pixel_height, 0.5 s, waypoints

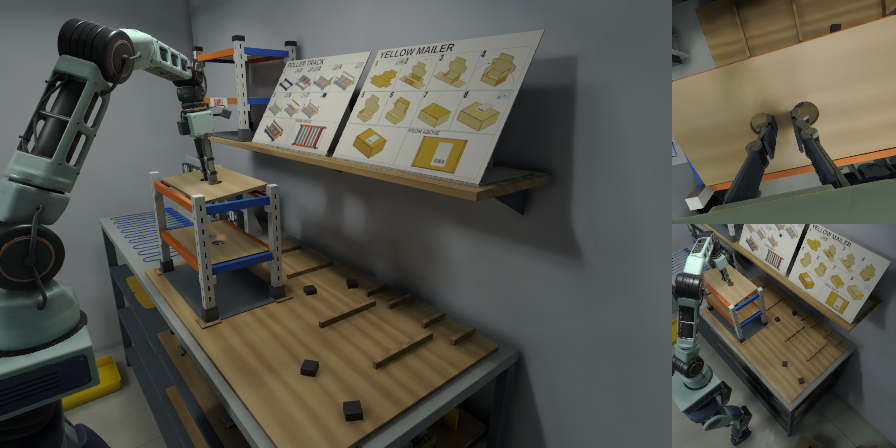R -361 218 1121, 10 99 9, 62 0 -78, 23. Base. Camera 568, 0 30 95, 100 -1 0

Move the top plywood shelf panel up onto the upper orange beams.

R207180337495500506488
